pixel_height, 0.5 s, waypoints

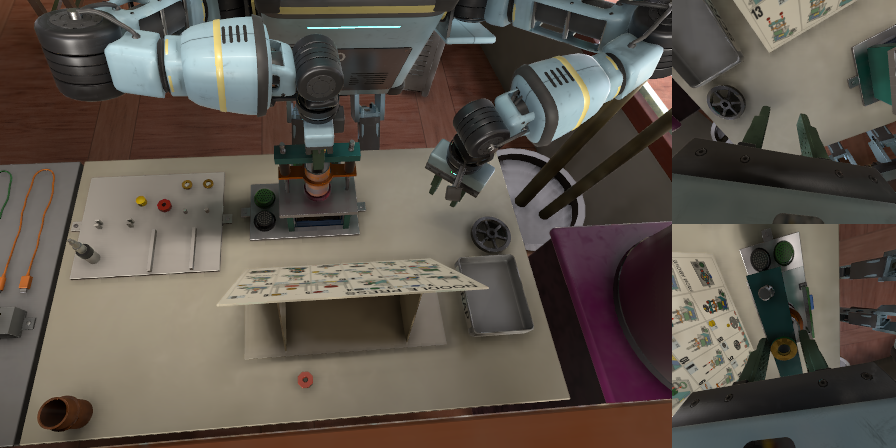R -10 645 467, 0 100 0, -8 0 100, 41. L 253 723 427, 0 100 0, -81 0 58, 39. Base. Camera 866, 3 90 44, 100 -4 0

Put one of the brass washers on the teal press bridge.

R317149233500500500505 B500500500
